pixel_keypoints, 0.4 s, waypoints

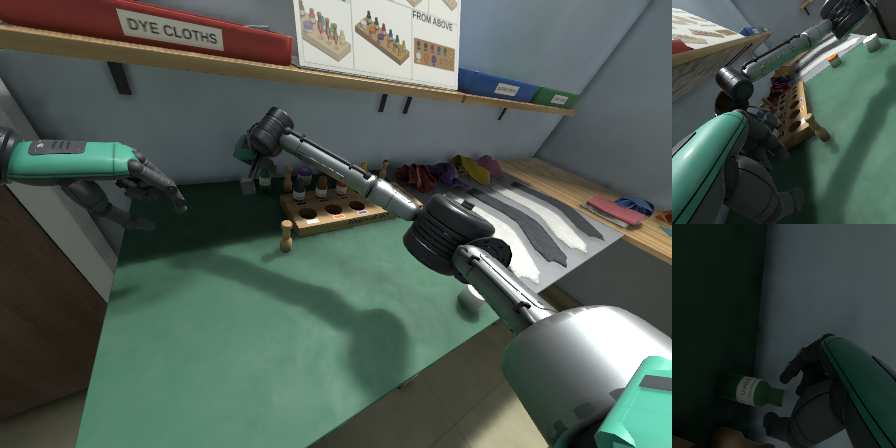R -192 -151 596, 11 15 98, -93 -33 15, 22, tips 15 21 124, 15 73 125, 7 44 74, -10 40 66, -22 39 59. L -257 -14 331, 20 59 78, -81 55 -20, 21, tips 15 -22 124, 15 -71 125, 6 -44 75, -10 -40 66, -22 -39 59. Base. Head -28 20. Camera 1107, 17 -76 -62

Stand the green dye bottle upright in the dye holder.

R403382502435419500419411503t500501500i500498500m500500500r500500500l500500500 L235380499311497497341473500t500498500i500500500m500500500r500500500l500500500 B500500500 E500500
